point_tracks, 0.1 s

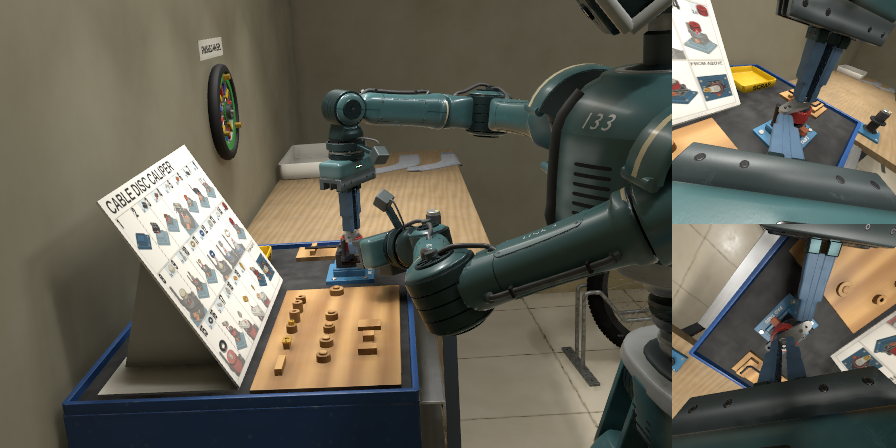R 28 -1 1412, 7 96 26, -57 25 -78, 8. L 36 41 1371, -54 3 84, 82 -22 53, 0. Base. Camera 466, -8 -96 -26
0: (345.8, 157.0, 1.381)
1: (354.6, 220.5, 1.423)
2: (345.8, 224.4, 1.401)
10: (397.0, 246.2, 1.270)
11: (360.1, 245.0, 1.377)
12: (350.9, 247.6, 1.366)
base: (0.000, 0.000, 0.000)

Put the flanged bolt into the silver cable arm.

0: (345.0, 157.1, 1.380)
1: (354.8, 221.5, 1.416)
2: (344.9, 223.5, 1.408)
10: (397.1, 246.2, 1.271)
11: (360.2, 245.0, 1.377)
12: (351.0, 247.6, 1.366)
